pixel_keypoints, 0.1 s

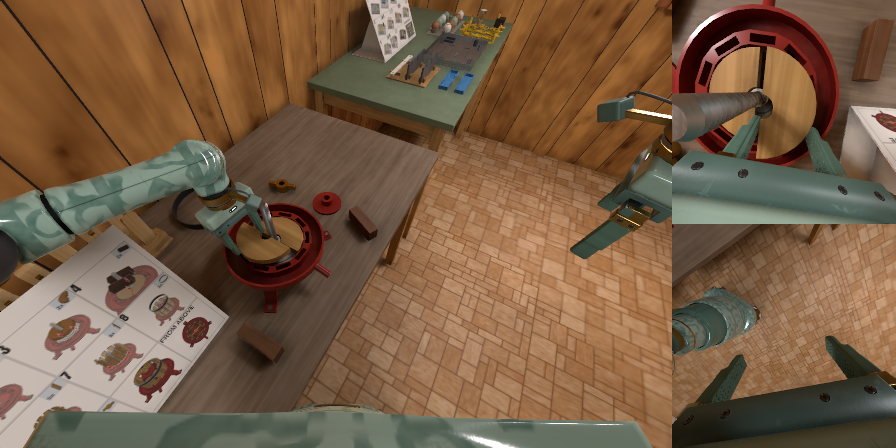R 376 0 387, -1 60 80, 72 -55 42, 110. L -204 33 622, 17 66 73, -60 66 -46, 64. Base. Camera 631, 0 -61 -80

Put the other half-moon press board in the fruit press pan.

R845399500 L388463501399537505423504497 B500500500
